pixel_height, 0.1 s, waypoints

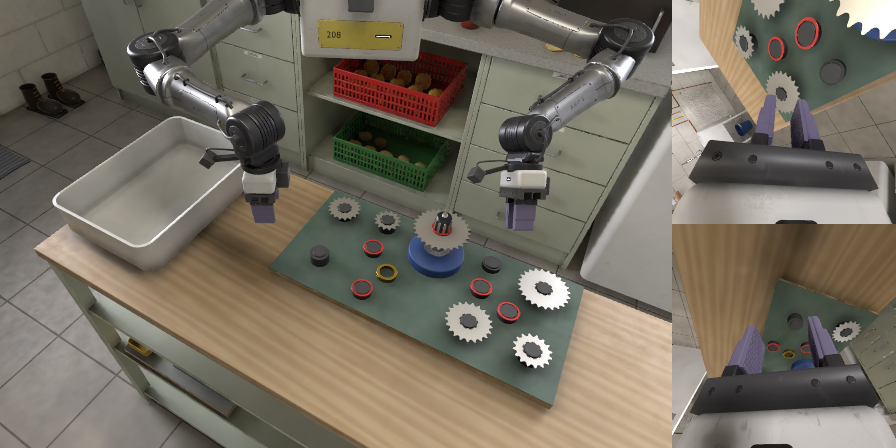R -131 622 647, 0 100 0, 2 0 100, 55. L 362 666 641, -1 77 -64, -3 64 77, 22. Base. Camera 813, 0 72 69, 100 0 0

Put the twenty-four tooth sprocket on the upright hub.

R266204192501501500500 L536249077476508498500 B500500500
